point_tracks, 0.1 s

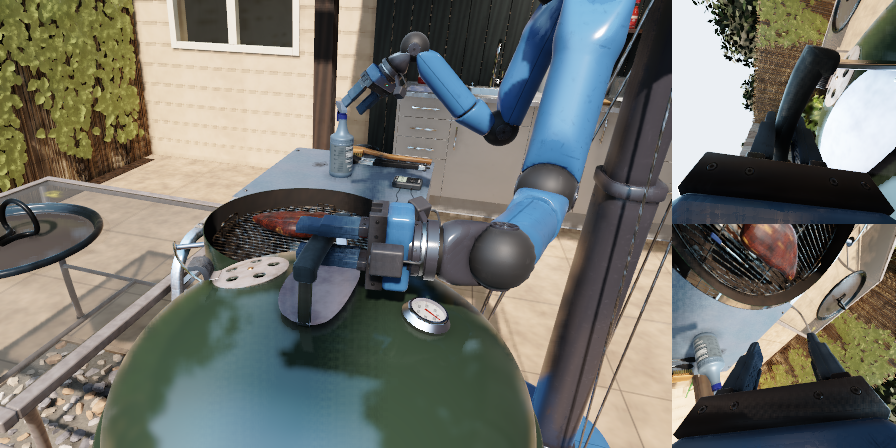R 52 -338 1297, -69 55 46, -60 -9 -79, 62. L -34 17 548, -99 -9 12, -3 91 41, 24. Camera 1392, 4 -91 -42
0: (384.6, 74.2, 1.242)
1: (361.3, 108.2, 1.330)
2: (344.8, 99.7, 1.265)
10: (407.8, 246.9, 0.533)
11: (306.7, 253.8, 0.557)
12: (306.9, 220.4, 0.539)

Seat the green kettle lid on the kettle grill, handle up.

0: (384.5, 73.9, 1.242)
1: (361.3, 107.9, 1.330)
2: (344.7, 99.4, 1.265)
10: (400.0, 217.2, 0.570)
11: (307.1, 212.9, 0.596)
12: (307.3, 198.5, 0.588)
